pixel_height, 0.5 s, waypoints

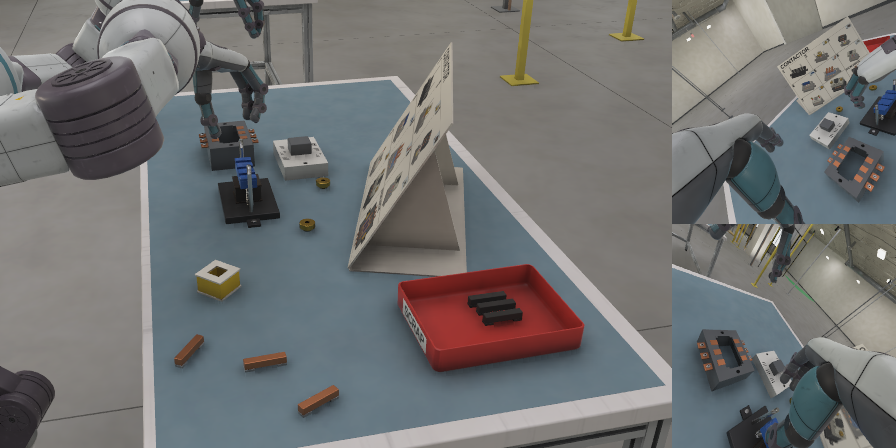R -193 531 1364, 17 98 -3, 68 -10 73, 65, tips 21 9 153, 30 96 154, 6 94 155. L -247 436 1653, 0 100 0, -99 0 15, 119, tips 21 14 152, 30 -130 154, 6 -130 154. Base. Camera 676, 0 49 87, 100 0 0

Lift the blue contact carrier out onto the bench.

R238125146506542512479t501517500i500489499m500493499 L221027240 B500500500
